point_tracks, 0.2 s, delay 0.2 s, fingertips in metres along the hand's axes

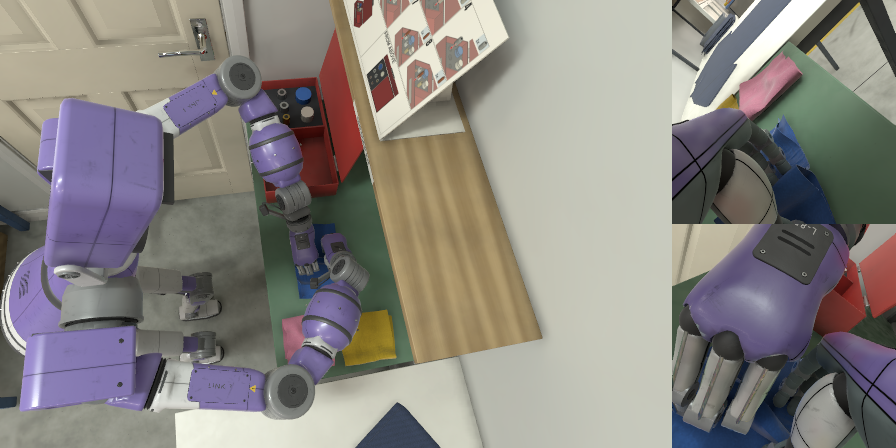R -22 91 1145, -10 35 93, -18 -93 32, 35, tips 15 16 124, 21 65 125, 4 66 125, -13 65 122. L -88 100 1133, 5 35 94, -19 -92 35, 40, tips 14 -15 124, 21 -76 125, 4 -65 125, -12 -65 122. Base. Camera 1113, 11 -35 -93
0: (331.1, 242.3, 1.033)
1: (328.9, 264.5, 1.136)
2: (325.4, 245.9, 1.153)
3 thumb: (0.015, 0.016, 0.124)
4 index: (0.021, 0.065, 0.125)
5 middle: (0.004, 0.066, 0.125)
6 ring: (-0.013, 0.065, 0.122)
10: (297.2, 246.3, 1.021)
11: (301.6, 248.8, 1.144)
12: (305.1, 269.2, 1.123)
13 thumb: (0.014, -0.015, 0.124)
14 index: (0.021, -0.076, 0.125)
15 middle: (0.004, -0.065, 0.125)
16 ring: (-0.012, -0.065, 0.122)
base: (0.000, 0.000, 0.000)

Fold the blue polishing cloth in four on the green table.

0: (331.0, 243.0, 1.036)
1: (328.1, 262.0, 1.142)
2: (325.7, 249.0, 1.154)
3 thumb: (0.015, 0.025, 0.124)
4 index: (0.021, 0.057, 0.126)
5 middle: (0.004, 0.058, 0.125)
6 ring: (-0.013, 0.055, 0.122)
10: (297.4, 246.5, 1.025)
11: (302.3, 252.9, 1.144)
12: (304.4, 265.0, 1.131)
13 thumb: (0.015, -0.024, 0.124)
14 index: (0.021, -0.070, 0.125)
15 middle: (0.004, -0.057, 0.125)
16 ring: (-0.012, -0.057, 0.122)
